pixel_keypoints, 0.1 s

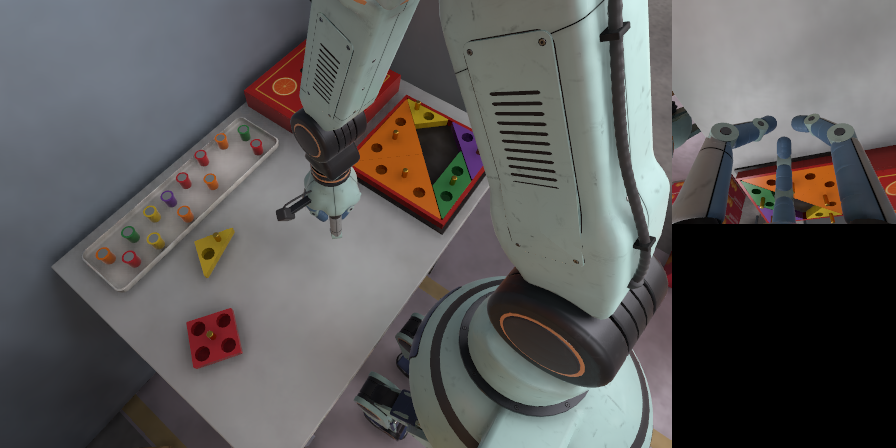R -5 -9 734, 2 47 88, -13 -87 47, 21, tips 0 -18 146, 16 9 146, -16 9 146. Base. Camera 1514, -1 -47 -88

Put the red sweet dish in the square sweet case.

R466464476472533477470499481t500500500i500500500m500500500 B500500500
